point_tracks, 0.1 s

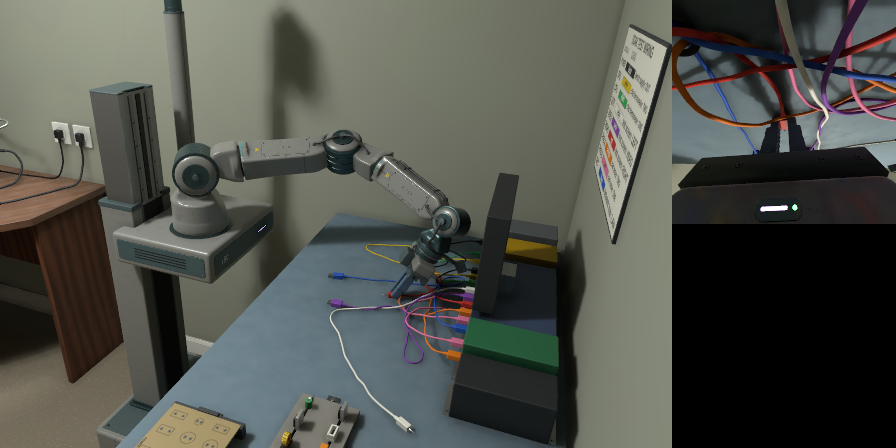R 148 166 1287, -52 76 39, -4 44 -90, 11. Base. Camera 710, 3 -90 -43
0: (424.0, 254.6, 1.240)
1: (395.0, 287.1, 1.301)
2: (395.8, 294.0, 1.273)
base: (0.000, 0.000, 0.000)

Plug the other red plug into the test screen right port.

0: (424.6, 251.9, 1.236)
1: (395.7, 285.8, 1.292)
2: (396.2, 290.3, 1.274)
